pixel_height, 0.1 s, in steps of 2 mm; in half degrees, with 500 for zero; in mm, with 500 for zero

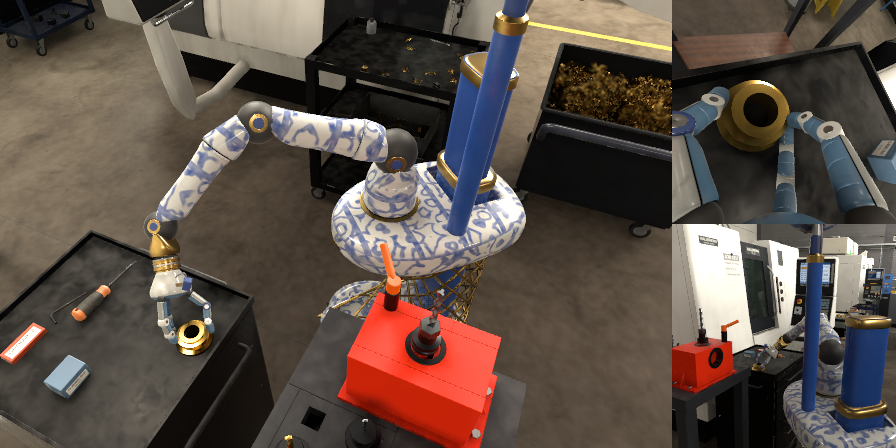R -360 973 575, 17 66 -73, -96 -5 -26, 46, tips 0 -70 144, 9 9 148, -6 9 147. Camera 1824, 0 72 69, 100 0 0

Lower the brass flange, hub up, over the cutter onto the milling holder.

R176332431500499500486t500516504i496492497m498492499
